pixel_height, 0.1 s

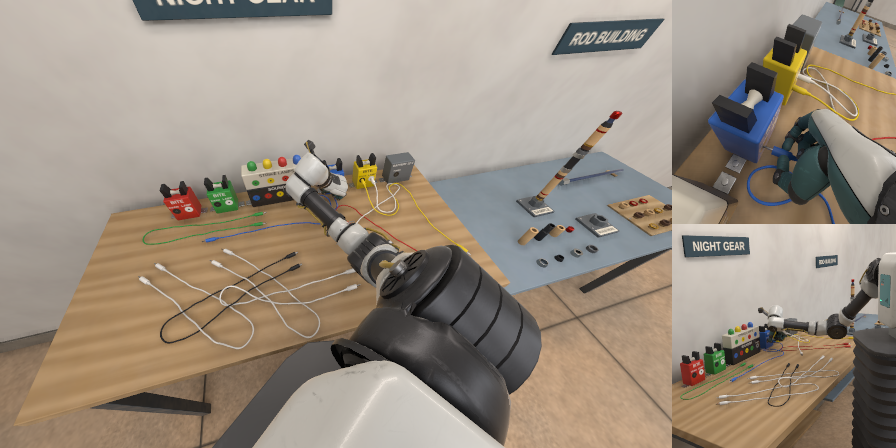R -10 591 656, -22 92 32, 95 12 29, 0, tips 18 37 106, 19 59 108, 6 45 63, -10 43 55, -22 42 50. Base. Head -51 49. Camera 627, 1 76 65, 100 -1 0

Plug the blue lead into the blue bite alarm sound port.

R330191036500500500500t501509495i501491495m500499501r500500500l501499501 B500500500
